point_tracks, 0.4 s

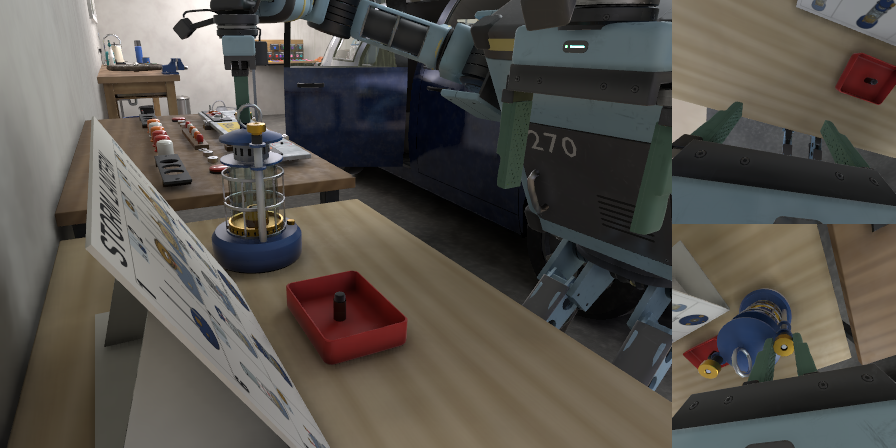R -155 -184 791, 0 93 36, -20 -35 91, 25. L 184 -25 371, 0 93 36, -48 -32 82, 110. Base. Camera 349, 0 -93 -36
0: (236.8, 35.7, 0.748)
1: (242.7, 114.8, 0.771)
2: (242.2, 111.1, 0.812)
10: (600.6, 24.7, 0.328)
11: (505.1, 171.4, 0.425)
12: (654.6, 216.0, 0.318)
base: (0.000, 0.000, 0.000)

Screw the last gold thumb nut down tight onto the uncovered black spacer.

0: (236.6, 35.0, 0.747)
1: (237.6, 113.0, 0.784)
2: (247.1, 111.6, 0.798)
10: (600.9, 24.4, 0.328)
11: (505.3, 171.2, 0.424)
12: (654.9, 215.8, 0.318)
